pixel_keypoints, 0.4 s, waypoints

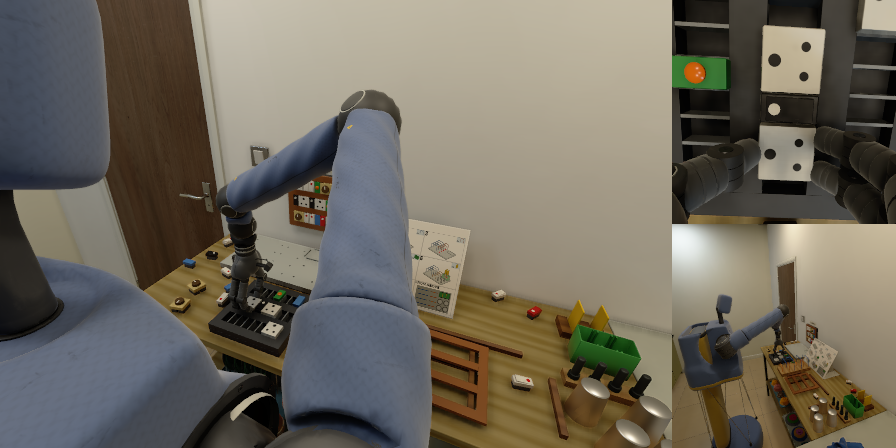R -270 241 1021, -1 90 43, -39 40 -83, 39, tips 0 -30 176, 15 32 178, -15 32 178. Base. Camera 738, 2 -89 -45

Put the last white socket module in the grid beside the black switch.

R411562499421600502409619494t500496500i500504500m500504500 B500500500
